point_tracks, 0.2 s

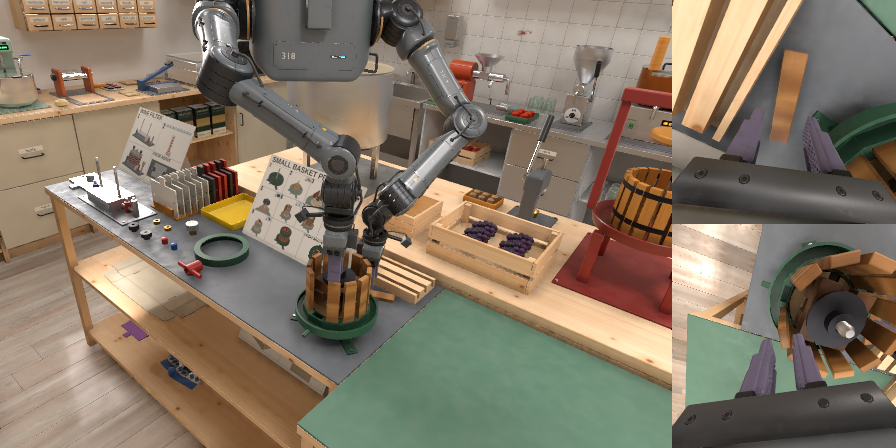R -2 113 1085, -5 89 46, 17 -45 88, 24. L 101 157 1346, -5 89 46, -27 43 -86, 48. Base. Camera 817, 5 -89 -46
0: (336.9, 226.1, 1.030)
1: (332.7, 276.4, 1.066)
2: (335.9, 266.4, 1.104)
10: (373.5, 241.1, 1.291)
11: (367.2, 283.2, 1.317)
12: (372.0, 270.9, 1.375)
base: (0.000, 0.000, 0.000)

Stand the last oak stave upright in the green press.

0: (336.9, 224.8, 1.028)
1: (332.7, 275.3, 1.064)
2: (335.9, 265.2, 1.102)
10: (373.1, 240.6, 1.289)
11: (366.8, 282.9, 1.315)
12: (371.7, 270.5, 1.373)
